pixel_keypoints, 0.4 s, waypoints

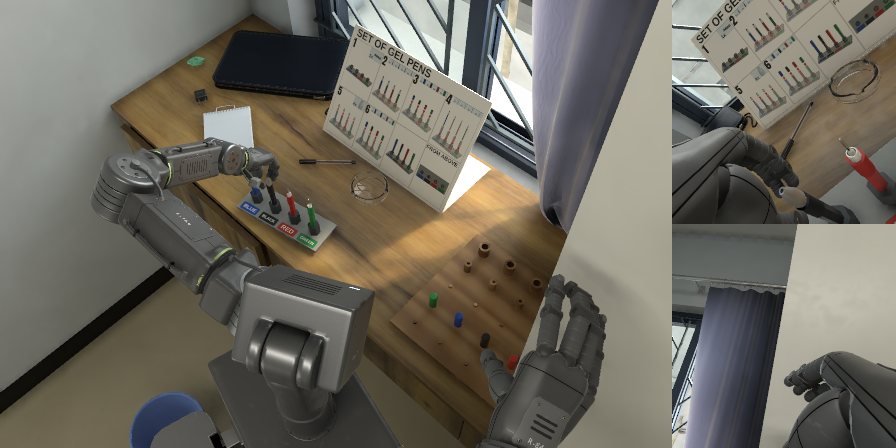R 166 89 564, 13 -50 85, 51 -70 -49, 81, tips 13 -10 103, 18 89 104, 3 90 105, -11 90 102, -24 88 86. L -162 -102 1499, 7 57 82, -56 70 -44, 19, tips 13 -24 104, 20 -55 106, 5 -55 105, -8 -35 54, -18 -34 49. Base. Camera 2165, -8 -57 -82

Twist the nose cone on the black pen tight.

R706808500651700500725594500t500500500 L423384500429443500434427500t500500500i500501500m500500500r500501501l501501501 B500500500
